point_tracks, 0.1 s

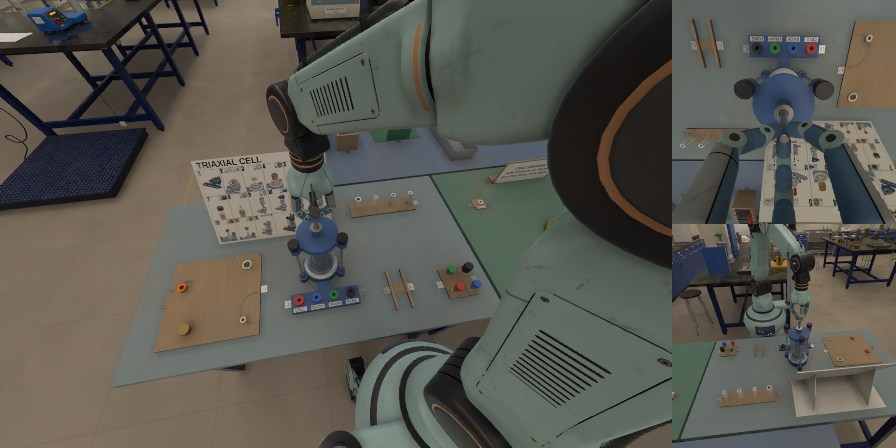R -51 -26 530, 0 57 82, -94 -28 20, 7, tips 0 -11 146, 10 6 147, -10 6 146. Base. Camera 718, 0 -57 -82
0: (308.4, 173.6, 0.432)
1: (318.5, 213.4, 0.527)
2: (308.2, 210.3, 0.533)
3: (0.000, -0.011, 0.146)
4: (0.010, 0.006, 0.147)
5: (-0.010, 0.006, 0.146)
base: (0.000, 0.000, 0.000)

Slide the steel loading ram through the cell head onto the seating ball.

0: (309.0, 175.6, 0.436)
1: (317.6, 214.3, 0.532)
2: (309.9, 212.0, 0.536)
3: (0.000, -0.001, 0.141)
4: (-0.004, -0.003, 0.139)
5: (0.003, -0.002, 0.138)
